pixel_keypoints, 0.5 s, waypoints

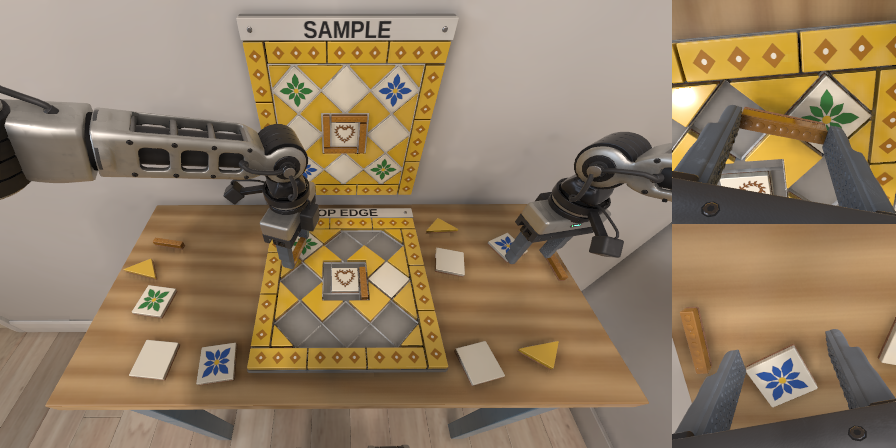R 358 54 539, -1 66 76, -98 14 -13, 62. L -75 43 549, 0 66 76, 30 -72 63, 63. Base. Head -1 49. Camera 503, 0 -66 -75

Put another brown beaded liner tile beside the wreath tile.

R771476534748541519706542537 L487496458490537463489588467 B500500500 E500500
